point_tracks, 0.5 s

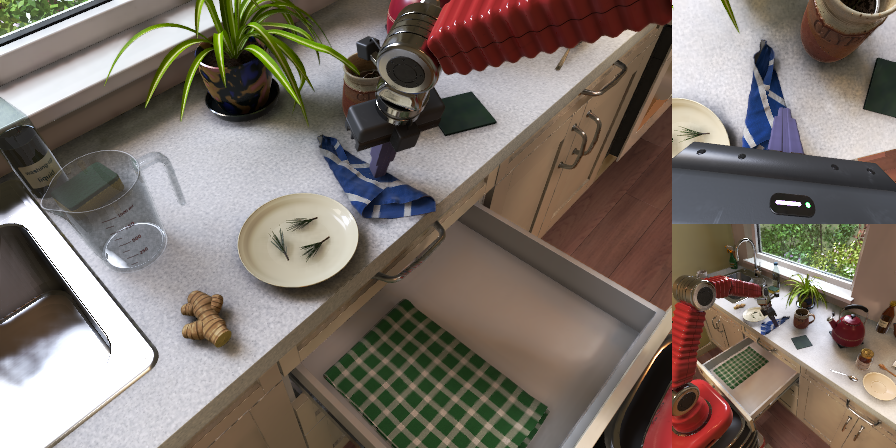R 70 -94 829, -8 40 91, 92 -32 22, 0. Camera 882, -7 -65 -76
0: (390.8, 124.6, 0.719)
1: (371.9, 168.3, 0.827)
2: (382.7, 164.7, 0.831)

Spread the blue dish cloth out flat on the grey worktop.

0: (392.7, 120.5, 0.728)
1: (361.3, 168.2, 0.831)
2: (396.6, 156.7, 0.845)
